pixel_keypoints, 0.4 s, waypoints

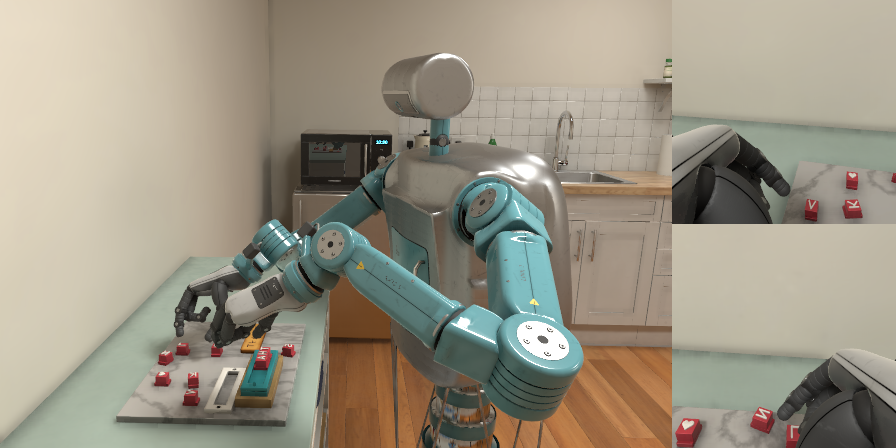R -259 198 1002, -20 91 -37, -94 -8 32, 28, tips 15 16 124, 15 77 125, 6 43 75. L -147 172 834, -32 68 66, 84 -12 53, 29, tips 15 -16 124, 15 -77 125, 7 -43 74. Base. Camera 490, 1 -97 -23

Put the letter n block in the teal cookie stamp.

R372567509366661508340654510t500500500m500500500 L421595500417660499389670502t500500500i500500500m500500499 B499500500
